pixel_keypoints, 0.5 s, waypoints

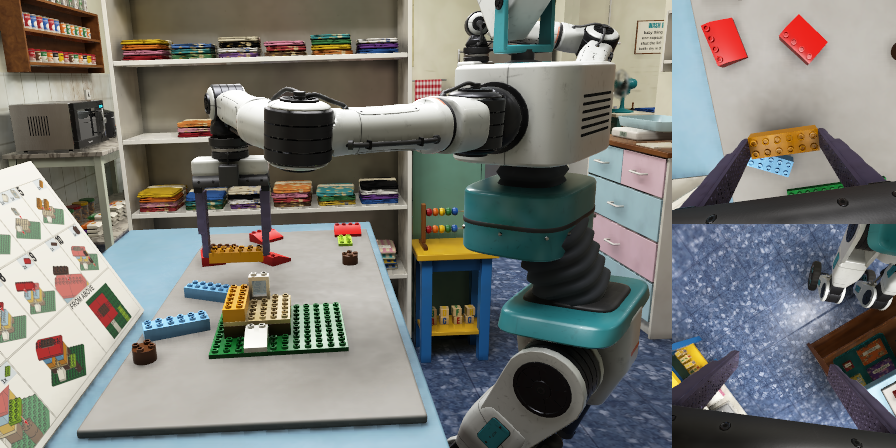R 372 -263 1557, 3 97 25, -62 21 -75, 128. L -179 45 1048, 2 97 25, 100 -3 4, 95. Base. Camera 1222, -3 -97 -25

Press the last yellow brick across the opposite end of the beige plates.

R638284500 L411412421439525390393512455 B500500500
